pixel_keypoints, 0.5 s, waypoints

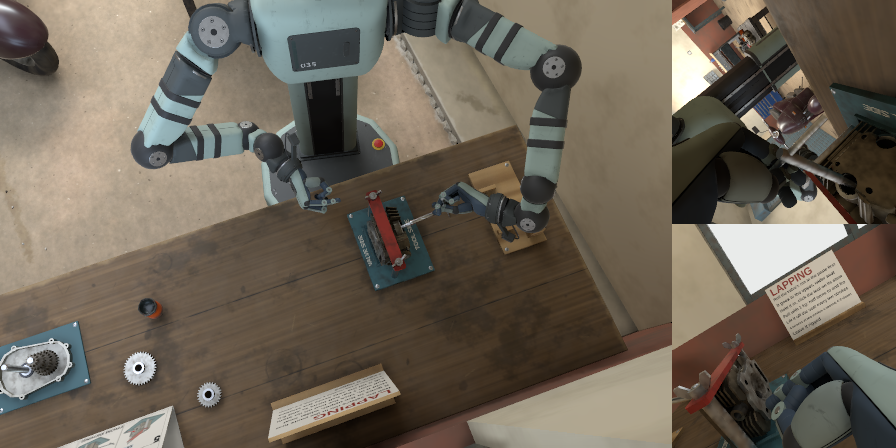R 0 -56 1315, 98 20 9, -16 94 -28, 0, tips 17 37 67, 15 40 104, 5 37 62, -8 34 55. L 219 -31 1258, -90 38 20, 27 87 -42, 0, tips 12 -52 97, 19 -37 103, 4 -26 96, -9 -37 47. Base. Camera 1335, -2 -31 -95

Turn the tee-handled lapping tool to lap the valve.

R448446500500456500499468500t500500500i500499500m500500500r500500500 L651439502600476500597467504t506479483i495516490m500503498r500501500 B500500500
